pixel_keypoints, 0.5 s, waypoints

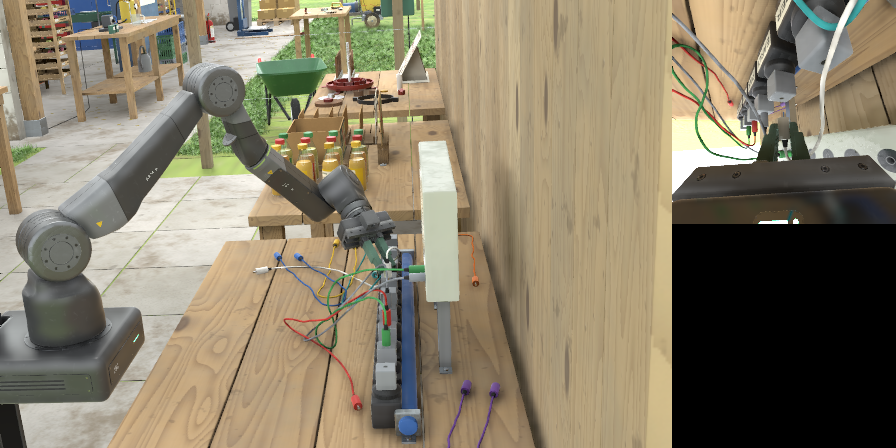R 101 85 1798, 40 75 -53, 90 -20 40, 15. Base. Camera 794, -7 -95 -31

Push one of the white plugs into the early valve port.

R525510505545577506552574503 B500500500
